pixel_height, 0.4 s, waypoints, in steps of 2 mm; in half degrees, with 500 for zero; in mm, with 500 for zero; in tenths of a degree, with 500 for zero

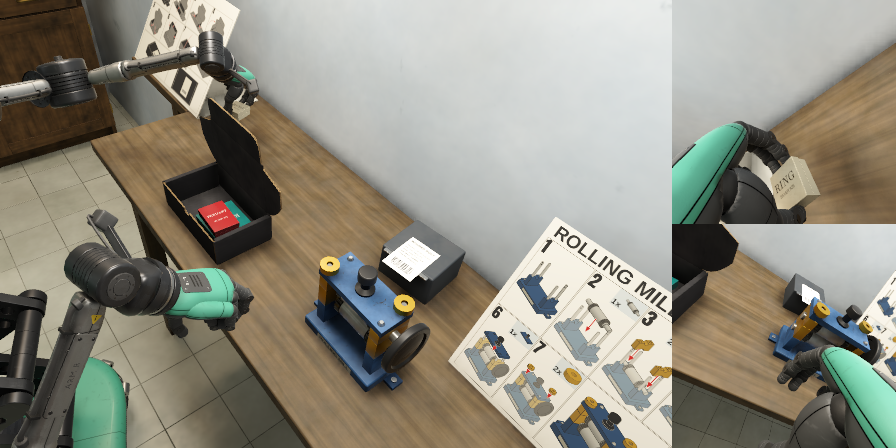R -140 603 418, -3 100 8, 85 -1 52, 62, tips 15 8 124, 23 85 126, 6 85 125, -10 41 66, -22 40 59. L -195 645 1071, -23 96 16, -55 1 -84, 39, tips 15 -19 124, 23 -73 125, 6 -73 125, -10 -42 56, -22 -41 51. Base. Camera 1559, 5 69 72, 100 -7 0

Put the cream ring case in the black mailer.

R208318478500500500501t500500500i500500500m500500500r500500500l500500499 L204107467499500501485t501482496i499511498m500509498r500500501l501501501 B500500500
